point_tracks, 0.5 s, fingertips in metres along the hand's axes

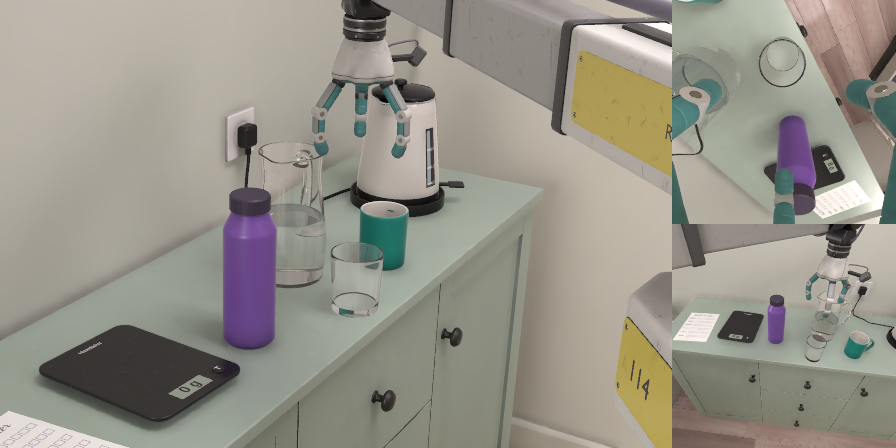R 35 -119 1575, -3 93 37, -2 37 -93, 104, tips 0 -60 147, 52 30 147, -52 30 147. Camera 730, 3 -93 -37
0: (362.5, 56.7, 1.531)
1: (359.3, 127.2, 1.633)
2: (359.2, 152.9, 1.518)
3 thumb: (0.000, -0.060, 0.147)
4 index: (0.052, 0.030, 0.147)
5 middle: (-0.052, 0.030, 0.147)

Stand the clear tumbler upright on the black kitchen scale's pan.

0: (360.8, 94.7, 1.551)
1: (357.8, 161.9, 1.653)
2: (357.6, 189.9, 1.538)
3 thumb: (0.000, -0.061, 0.146)
4 index: (0.052, 0.030, 0.146)
5 middle: (-0.052, 0.030, 0.146)
